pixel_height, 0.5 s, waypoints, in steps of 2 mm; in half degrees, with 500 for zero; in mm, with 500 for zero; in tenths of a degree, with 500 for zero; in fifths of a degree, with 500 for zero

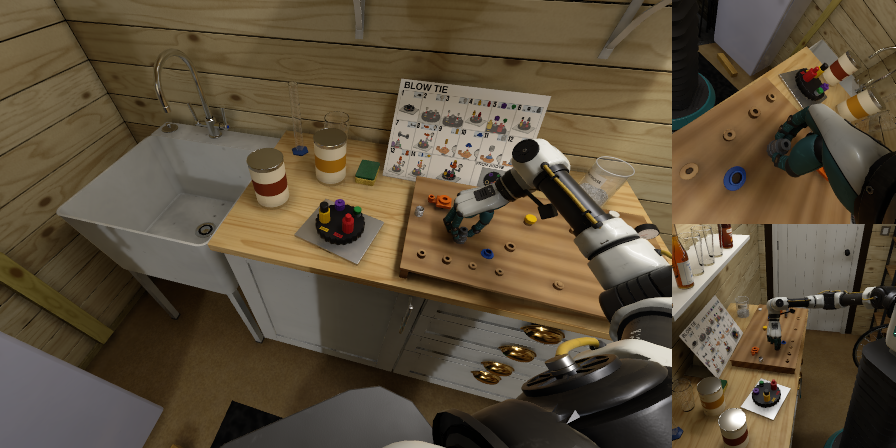R 311 563 473, 0 100 0, -100 0 7, 19, tips 15 28 124, 24 62 126, 7 63 125, -10 40 63, -21 39 56. Base. Head -21 48. Camera 1548, 0 75 67, 100 0 0

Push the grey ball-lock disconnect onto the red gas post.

R464226502500500500485t502520494i498489497m499491497r500500496l500501497 B500500500
